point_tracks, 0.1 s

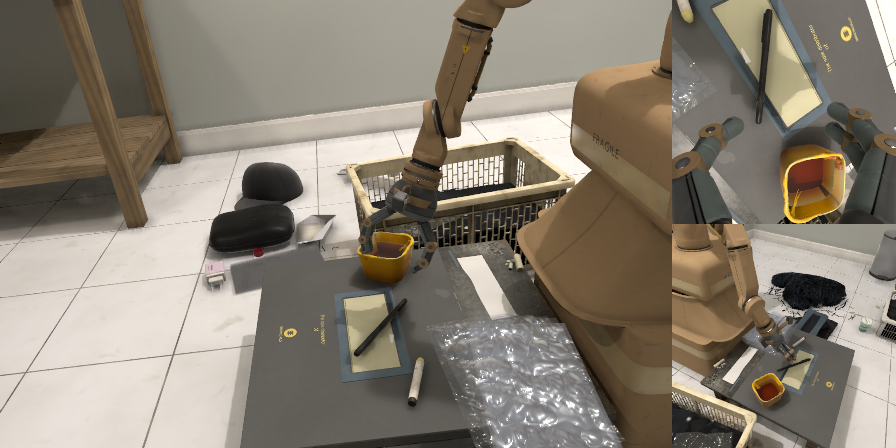R 88 53 881, -31 92 24, -89 -37 28, 66, tips 0 -40 118, 10 41 120, -10 41 121. Camera 708, -12 -88 -46
0: (416.6, 185.3, 0.852)
1: (415.7, 266.8, 0.869)
2: (366.1, 245.8, 0.893)
3: (0.000, -0.040, 0.118)
4: (0.010, 0.041, 0.120)
5: (-0.010, 0.041, 0.121)

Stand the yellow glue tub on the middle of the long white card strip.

0: (413.6, 180.1, 0.853)
1: (422.7, 265.7, 0.860)
2: (360.9, 237.6, 0.913)
3: (0.000, -0.058, 0.122)
4: (0.010, 0.055, 0.123)
5: (-0.010, 0.056, 0.124)
